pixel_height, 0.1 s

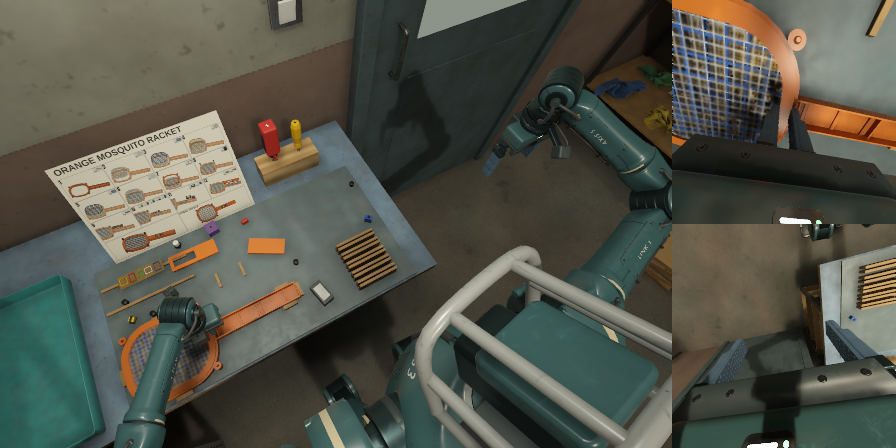R 418 664 511, 0 100 0, -87 0 -48, 110. L -293 951 173, 0 100 -1, 88 0 48, 14. Base. Camera 989, 3 89 46, 100 -3 0

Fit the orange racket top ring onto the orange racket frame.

R507159325 L206332038500500500515 B500500500
